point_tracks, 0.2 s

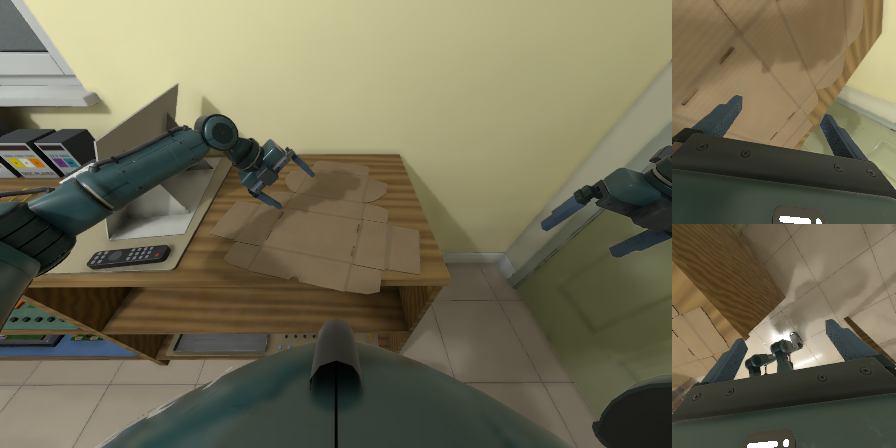R 453 22 409, -13 60 79, 91 39 -16, 110. L -110 -91 573, 54 38 75, 73 -66 -19, 110. Base. Head 0 45. Camera 1261, 0 -71 -71
0: (668.1, 187.3, 0.315)
1: (545.5, 221.2, 0.420)
2: (622.4, 249.8, 0.399)
10: (254.0, 159.6, 0.483)
11: (310.0, 169.8, 0.561)
12: (274.7, 204.6, 0.586)
base: (0.000, 0.000, 0.000)
head: (0.001, 0.786)

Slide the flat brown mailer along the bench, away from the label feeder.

0: (612.3, 198.7, 0.358)
1: (511.3, 217.9, 0.469)
2: (573.9, 254.3, 0.445)
10: (254.0, 159.9, 0.484)
11: (310.0, 170.0, 0.561)
12: (274.7, 204.8, 0.586)
